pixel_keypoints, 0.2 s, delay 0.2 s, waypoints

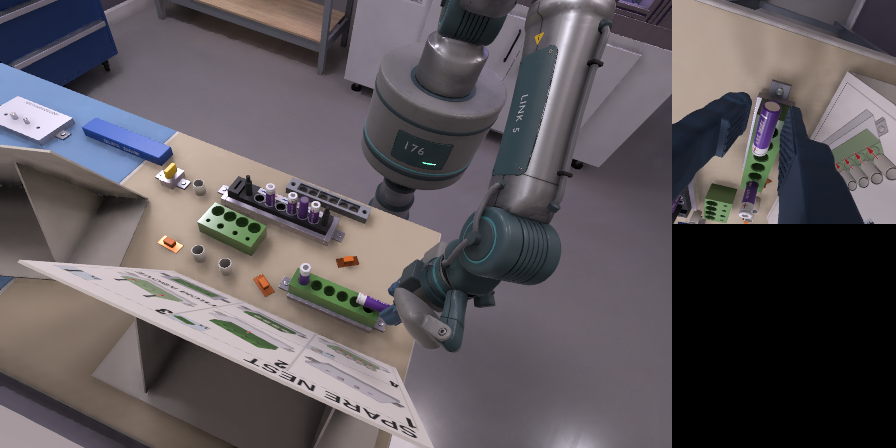R 91 145 584, -37 49 79, -36 71 -61, 30. Base. Camera 605, 14 -60 -79

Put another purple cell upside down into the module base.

R628624515567620499560660499 B500500500
